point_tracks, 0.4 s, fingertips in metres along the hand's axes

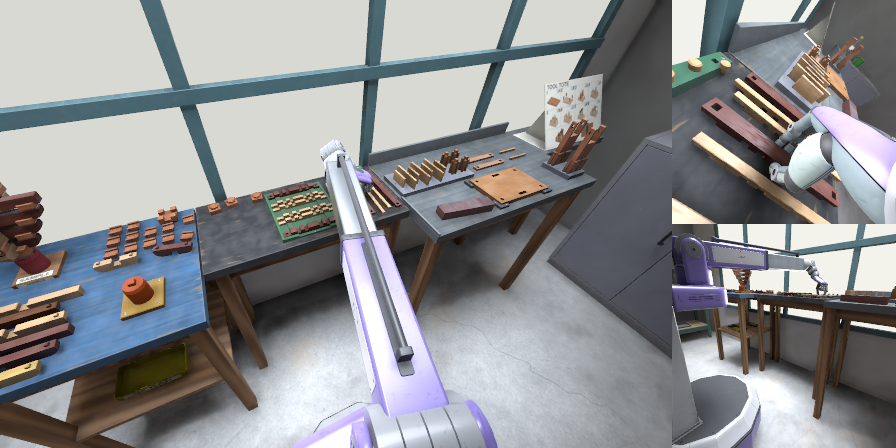R 89 -119 1075, 0 73 68, 93 -25 27, 21, tips 15 28 122, 24 64 123, 6 65 123, -9 31 78, -18 32 70. Base. Camera 1487, 0 -73 -68
0: (359.8, 165.1, 0.994)
1: (353.0, 193.4, 1.070)
2: (362.7, 191.0, 1.081)
3 thumb: (0.015, 0.028, 0.122)
4 index: (0.024, 0.064, 0.123)
5 middle: (0.006, 0.065, 0.123)
6 ring: (-0.009, 0.031, 0.078)
7 little: (-0.018, 0.032, 0.070)
base: (0.000, 0.000, 0.000)

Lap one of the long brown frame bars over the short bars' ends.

0: (359.8, 165.1, 0.994)
1: (355.1, 192.9, 1.072)
2: (360.7, 191.5, 1.079)
3 thumb: (0.016, 0.041, 0.119)
4 index: (0.023, 0.060, 0.122)
5 middle: (0.006, 0.060, 0.121)
6 ring: (-0.009, 0.030, 0.075)
7 little: (-0.017, 0.032, 0.067)
